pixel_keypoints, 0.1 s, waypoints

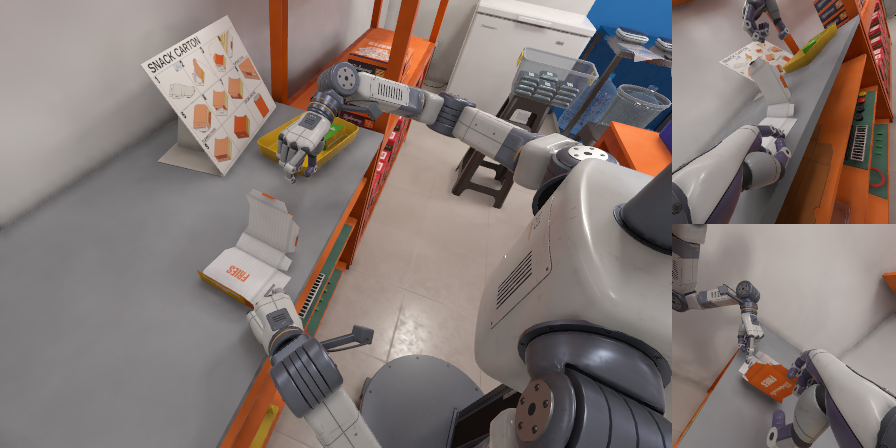R -77 -90 676, -27 85 46, -40 34 -85, 30, tips 16 16 107, 16 78 108, 6 44 74, -10 40 66, -22 39 60. L -108 192 615, -22 48 85, 39 84 -37, 0, tips 33 -78 95, 28 -110 121, 5 -40 64, -10 -37 59, -22 -38 55. Base. Camera 579, 11 -68 -72

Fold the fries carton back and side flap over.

R475351500467432496456440504t500499501i500500500m500500500r500501499l501500500 L447626513444659507441645508t500500500i499511504m500500500r500500500l500500500 B500500500
